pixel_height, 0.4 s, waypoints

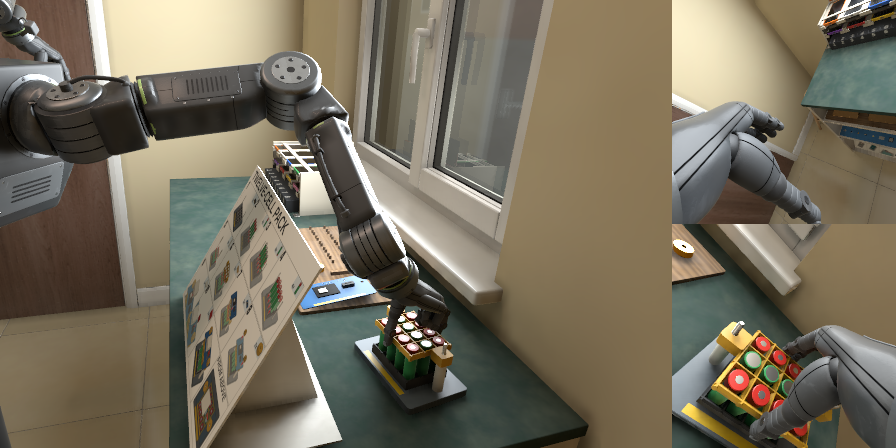R 145 426 612, 0 100 2, 90 -1 44, 77, tips 13 -4 105, 20 86 106, 5 85 105, -9 36 47, -18 35 43. L -675 152 1160, 0 100 0, -28 0 -96, 81, tips 13 10 103, 18 -89 104, 3 -90 105, -11 -90 102, -24 -88 86. Base. Camera 500, 2 38 93, 100 -6 0

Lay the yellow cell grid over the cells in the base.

R411332074500500500504t500493499i500502499m500505500r500499504l500499503 L051085348500500500500 B500500500
